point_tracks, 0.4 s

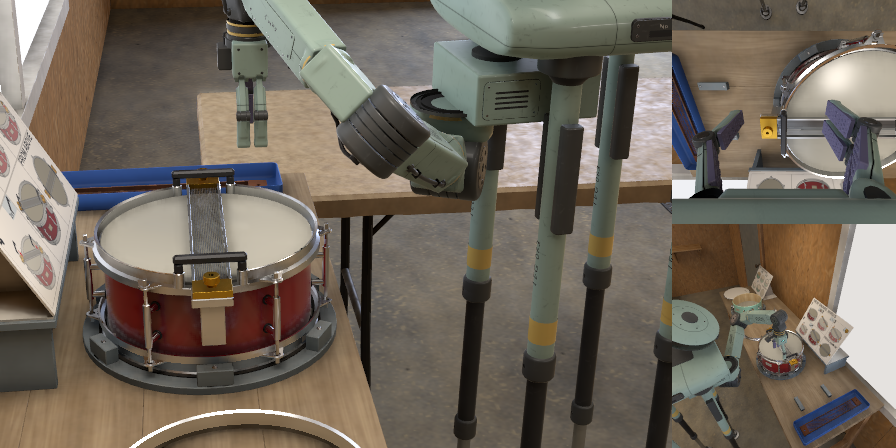R -134 -147 1737, -2 91 41, 14 41 -90, 99. Base. Camera 1658, 1 -91 -41
0: (247.5, 53.0, 1.687)
1: (246.4, 115.9, 1.790)
2: (251.4, 141.5, 1.683)
base: (0.000, 0.000, 0.000)

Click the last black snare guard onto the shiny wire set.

0: (250.6, 52.2, 1.688)
1: (249.1, 113.2, 1.800)
2: (255.4, 143.0, 1.674)
